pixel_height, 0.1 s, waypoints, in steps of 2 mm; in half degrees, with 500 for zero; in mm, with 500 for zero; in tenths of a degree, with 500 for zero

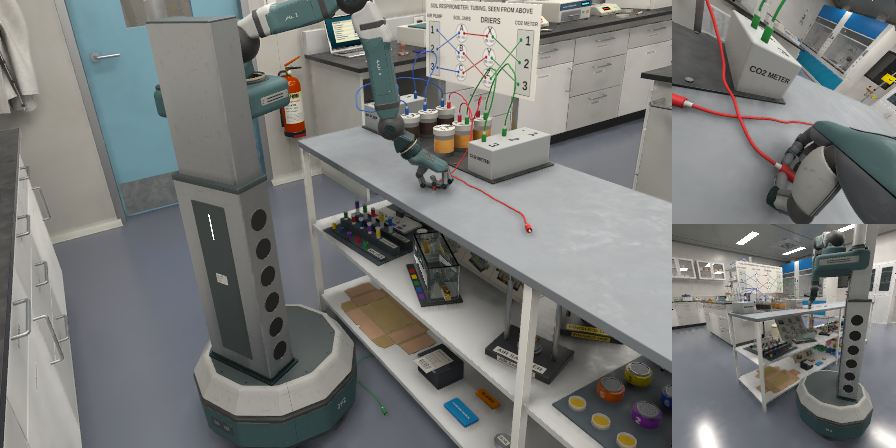R 240 643 1473, 5 99 13, 93 0 -37, 3, tips 18 33 105, 19 58 107, 6 44 71. Base. Camera 1437, -4 44 90, 100 8 0

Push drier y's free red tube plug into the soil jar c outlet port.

R434190397488482504498t500501500i500499500m500500498 B500500500
